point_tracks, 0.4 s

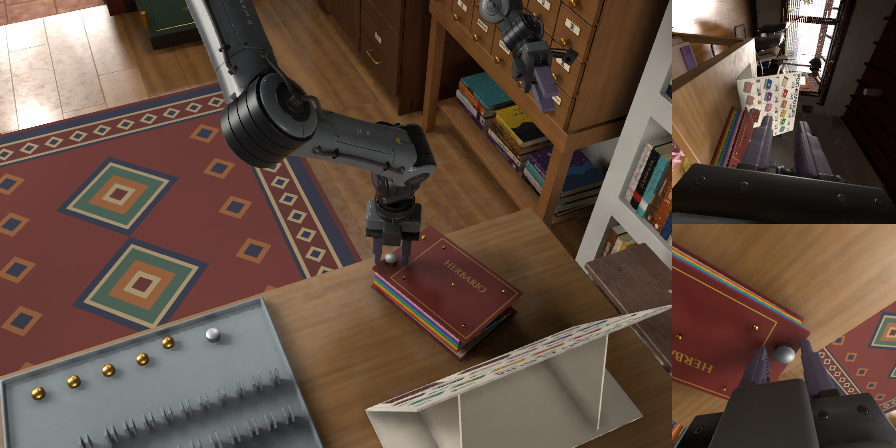R 104 59 1307, 2 68 73, -99 -8 10, 40. L 422 -249 1386, 9 78 -61, -11 -61 -79, 29. Base. Camera 1081, -2 -68 -73
0: (393.1, 210.1, 1.219)
1: (406.5, 256.1, 1.304)
2: (374.6, 253.4, 1.310)
10: (531.6, 59.1, 1.460)
11: (549.1, 88.4, 1.367)
12: (545.9, 106.7, 1.405)
base: (0.000, 0.000, 0.000)

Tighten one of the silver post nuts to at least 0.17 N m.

0: (393.2, 210.1, 1.219)
1: (400.4, 255.6, 1.305)
2: (380.8, 253.9, 1.308)
10: (531.6, 59.2, 1.460)
11: (549.1, 88.4, 1.367)
12: (545.9, 106.7, 1.405)
